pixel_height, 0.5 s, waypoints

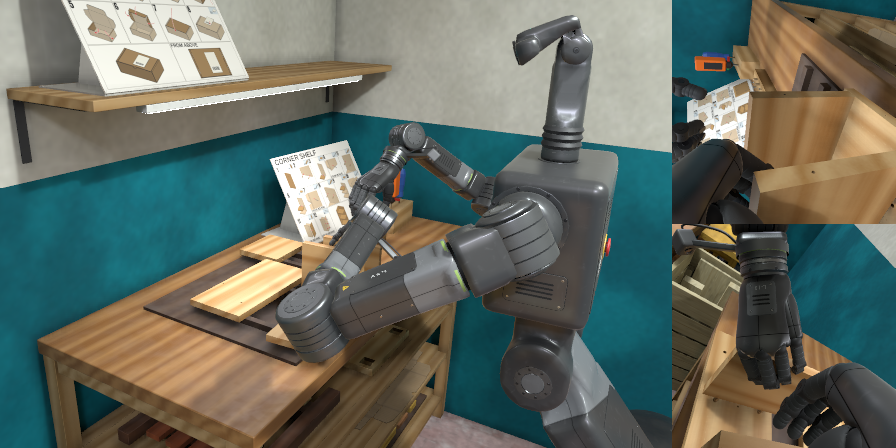R 107 456 1320, -7 99 -7, -70 -10 -70, 35, tips 15 21 124, 21 72 125, 4 72 125, -12 72 122, -27 74 109. L 24 524 1211, -62 73 28, -46 -5 -89, 11, tips 15 -32 124, 21 -58 125, 4 -58 125, -12 -57 122, -28 -55 109. Base. Camera 689, 1 34 94, 100 -3 0

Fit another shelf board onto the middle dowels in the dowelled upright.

R373218233500500500501t500500500i500500500m500500500r500500500l500500500 L337262162500500499504t500502500i500497500m500498500r500498500l500497500 B500500500
